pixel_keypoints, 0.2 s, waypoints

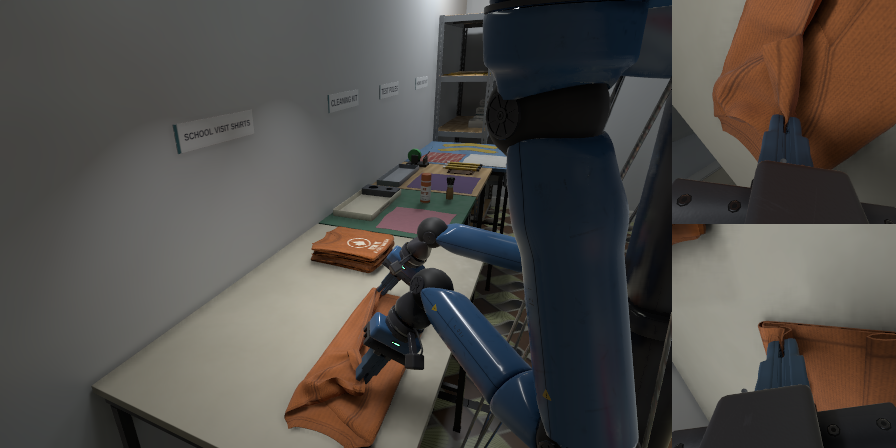R 131 176 1114, -47 70 54, 77 63 -14, 3. L 55 290 792, -51 79 35, 86 49 14, 4. Base. Camera 619, -3 -93 -37

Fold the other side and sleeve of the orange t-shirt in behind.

R573556500543591501552602501 L564666509532731505525726505 B500500500
